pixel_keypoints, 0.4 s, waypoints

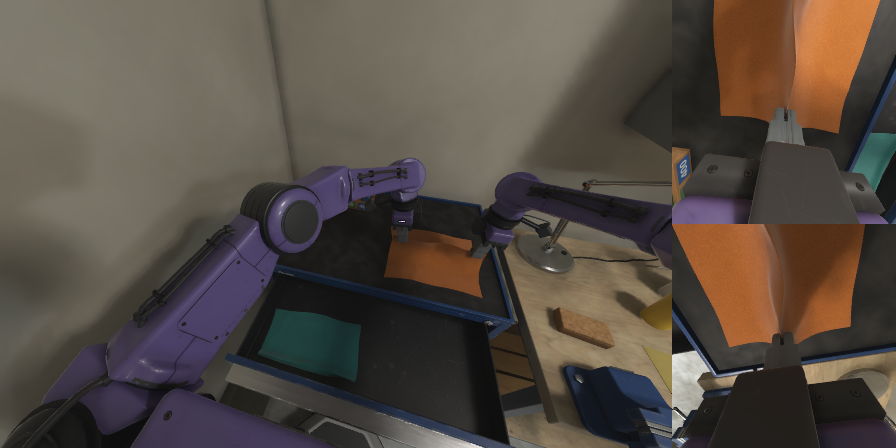R 396 80 630, 0 71 71, 27 -68 68, 3. L 199 39 668, 18 73 66, -27 68 -68, 3. Base. Head 15 45. Camera 1525, 0 -71 -71

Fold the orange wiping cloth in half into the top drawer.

R683459322655524340652511355 L579436325568500349568488363 B500500500 E499500
